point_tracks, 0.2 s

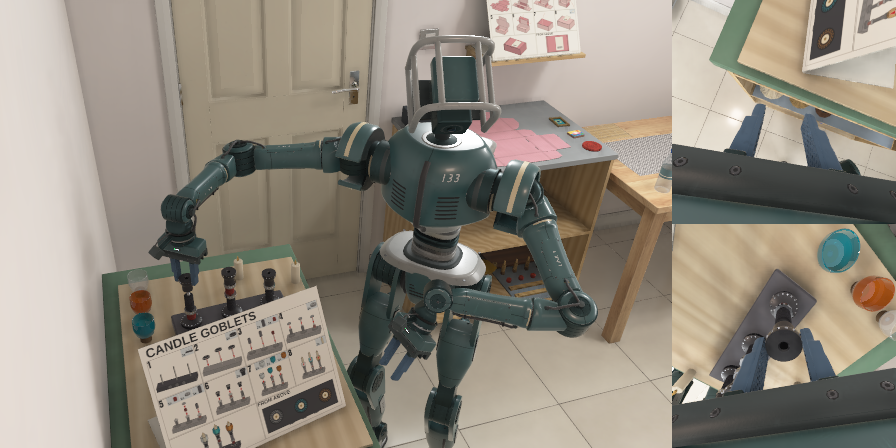R -378 136 1689, -3 82 57, -95 -20 25, 37. L 127 333 1549, -48 83 29, -46 -52 72, 42. Base. Camera 2115, 3 -83 -56
0: (180.4, 238.4, 1.621)
1: (195.4, 279.3, 1.682)
2: (175.3, 274.4, 1.696)
10: (416.3, 326.1, 1.514)
11: (383.1, 357.9, 1.571)
12: (396.8, 375.8, 1.527)
base: (0.000, 0.000, 0.000)

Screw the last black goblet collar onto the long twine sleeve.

0: (180.8, 241.0, 1.626)
1: (194.0, 281.4, 1.688)
2: (177.4, 277.3, 1.699)
10: (416.2, 325.9, 1.514)
11: (383.0, 357.8, 1.571)
12: (396.7, 375.7, 1.527)
